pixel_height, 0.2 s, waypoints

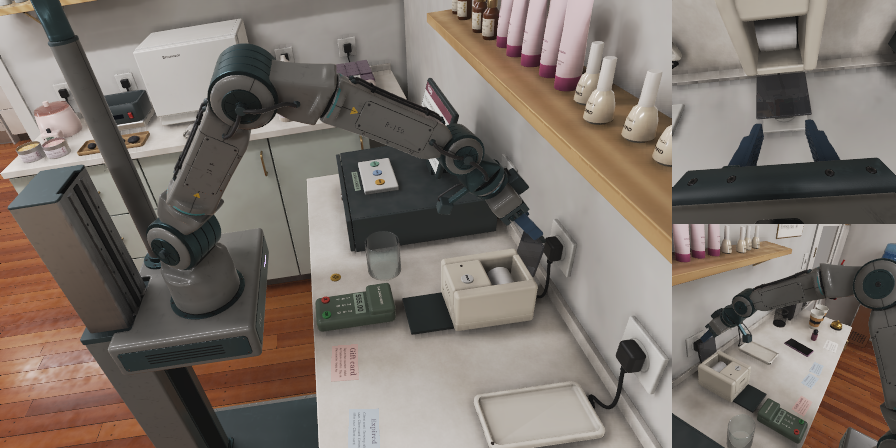R 287 556 709, 61 79 5, -7 0 100, 52. Camera 767, -8 58 81, 99 13 0

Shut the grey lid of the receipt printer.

R543221206500500500500
